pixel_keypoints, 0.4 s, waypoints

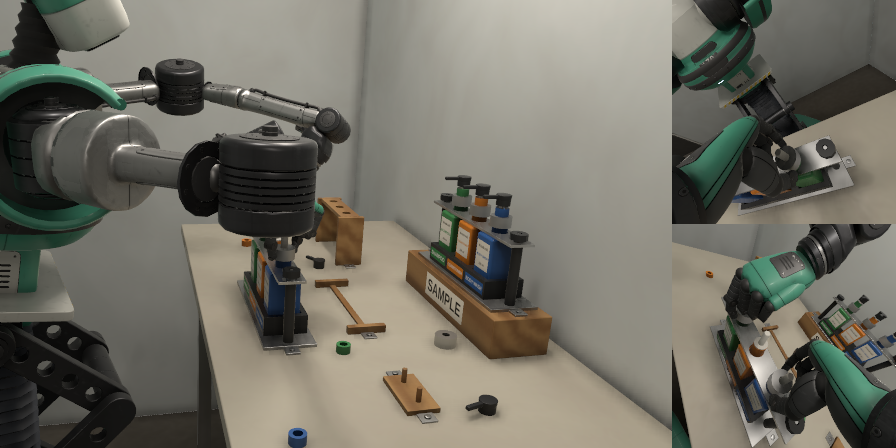R -88 42 1115, -15 93 34, 60 -19 78, 24, tips 16 21 124, 15 74 125, 6 45 62, -10 43 56, -22 42 51. L -128 -1 1255, -11 92 37, 90 -6 42, 23, tips 14 -21 124, 15 -74 125, 7 -45 63, -10 -42 56, -22 -42 50. Base. Camera 1293, 6 -96 -27

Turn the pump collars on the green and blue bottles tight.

R459433509447542494448528506t499495500i500504500m500499510r500498507l500498506 L441408507439494511426502491t500505500i500497500m500501510r500502506l501502506
